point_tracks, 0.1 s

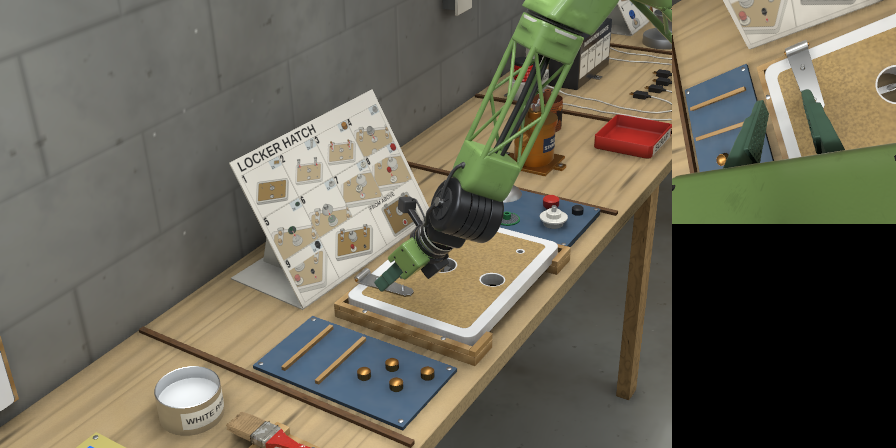R 94 97 1647, -46 49 74, 66 -37 65, 44. Base. Camera 979, -7 -87 -48
0: (424.4, 246.3, 1.557)
1: (376.9, 286.0, 1.626)
2: (399.7, 270.9, 1.667)
base: (0.000, 0.000, 0.000)

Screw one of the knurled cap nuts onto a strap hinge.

0: (423.4, 250.6, 1.535)
1: (380.5, 297.9, 1.601)
2: (407.5, 282.0, 1.644)
